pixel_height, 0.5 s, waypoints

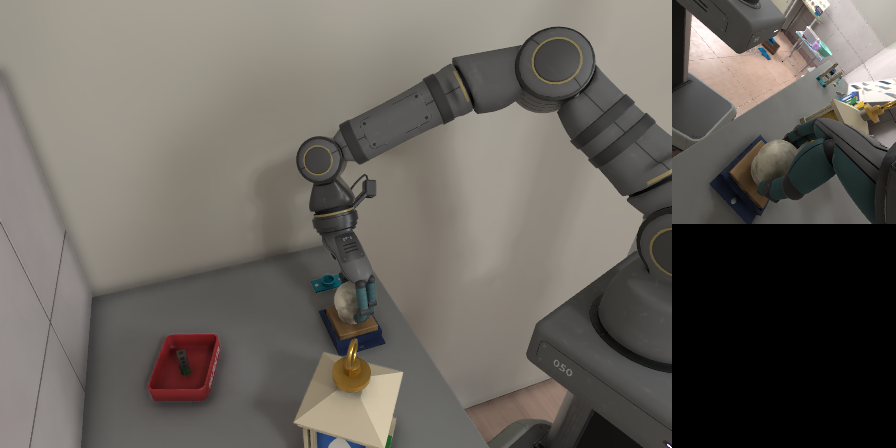R 25 513 531, -5 99 11, 40 12 -91, 50, tips 13 8 105, 17 72 106, 3 71 105. Base. Camera 580, 0 58 82, 100 1 0

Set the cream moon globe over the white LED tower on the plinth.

R352297063487500495486t500513499i501493500m500494499 B500500500
